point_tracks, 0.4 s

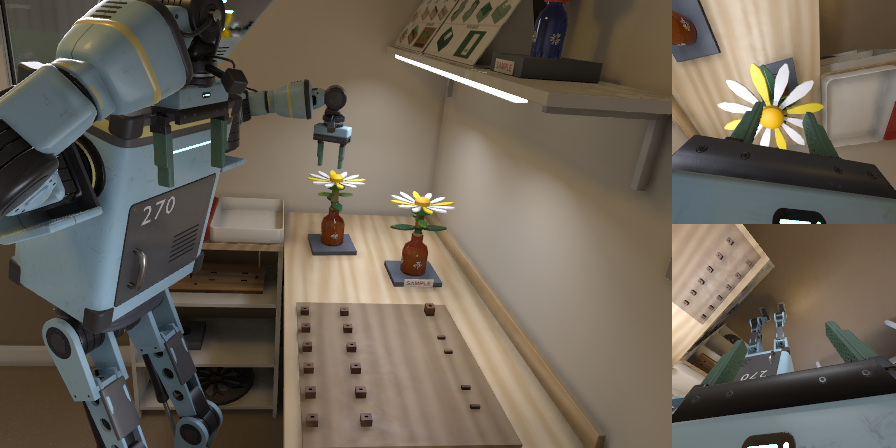R -206 -81 753, -7 93 36, -38 31 -87, 110. L -19 -195 1668, -8 93 37, -95 -19 26, 56. Base. Camera 733, 7 -93 -36
0: (190.4, 81.8, 0.709)
1: (218.8, 157.9, 0.809)
2: (162.7, 177.5, 0.696)
10: (332.1, 125.1, 1.623)
11: (317.9, 160.4, 1.677)
12: (340.3, 164.2, 1.658)
base: (0.000, 0.000, 0.000)

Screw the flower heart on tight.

0: (190.2, 81.3, 0.709)
1: (218.7, 157.4, 0.809)
2: (162.6, 176.9, 0.696)
10: (325.4, 122.6, 1.593)
11: (311.0, 158.7, 1.646)
12: (333.8, 162.5, 1.627)
